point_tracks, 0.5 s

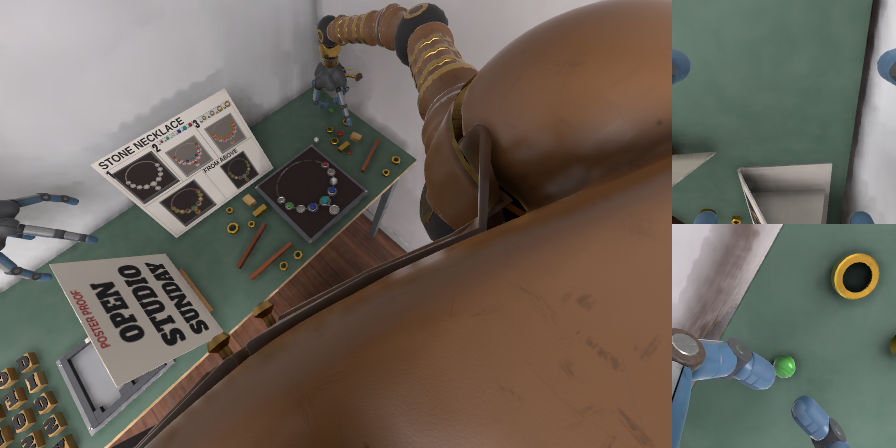R -21 -509 1066, -1 40 92, -85 48 -22, 25, tips 0 -23 163, 144 0 160, 0 22 162, -142 0 161. L -760 37 682, 14 26 96, -99 -4 16, 190, tips 0 105 179, 105 0 179, 0 -105 179, -105 0 179. Base. Camera 811, 0 -40 -92
0: (329.5, 77.4, 0.956)
1: (334.5, 101.7, 1.071)
2: (325.4, 105.8, 1.061)
3: (0.000, -0.023, 0.163)
4: (0.144, 0.000, 0.160)
5: (0.000, 0.022, 0.162)
6: (-0.142, 0.000, 0.161)
10: (-7.1, 225.5, 0.568)
11: (26.3, 234.7, 0.699)
12: (88.6, 238.3, 0.666)
13: (0.000, 0.105, 0.179)
14: (0.105, 0.000, 0.179)
15: (0.000, -0.105, 0.179)
16: (-0.105, 0.000, 0.179)
base: (0.000, 0.000, 0.000)

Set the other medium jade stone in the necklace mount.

0: (329.6, 85.1, 0.986)
1: (334.4, 107.9, 1.101)
2: (325.6, 111.9, 1.091)
4: (0.147, 0.000, 0.157)
5: (0.000, 0.022, 0.163)
6: (-0.146, 0.000, 0.157)
10: (-6.9, 225.4, 0.568)
11: (26.5, 234.6, 0.700)
12: (88.7, 238.3, 0.666)
